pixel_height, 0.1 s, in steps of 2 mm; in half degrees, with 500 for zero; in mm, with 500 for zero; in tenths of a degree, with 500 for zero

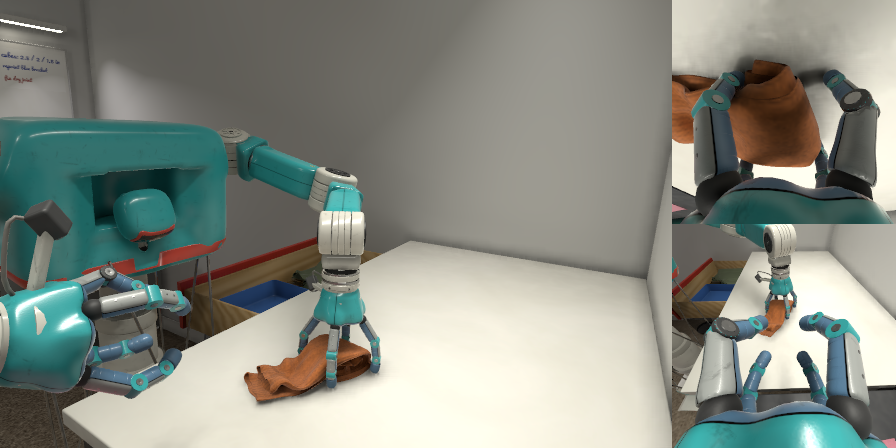R -163 178 363, 56 28 78, 46 68 -57, 50, tips 0 -32 123, 31 0 123, 0 31 123, -31 0 124. L 11 363 624, 0 100 -2, 20 2 98, 101, tips 0 60 125, 58 0 125, 0 -54 126, -58 0 125. Base. Camera 1177, 0 21 98, 100 -2 0

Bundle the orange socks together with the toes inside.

R157325499500500500499t500500500i500500500m500500500r500500500 L338361405500500500490t500493500i492500500m500505499r508500500 B500500500
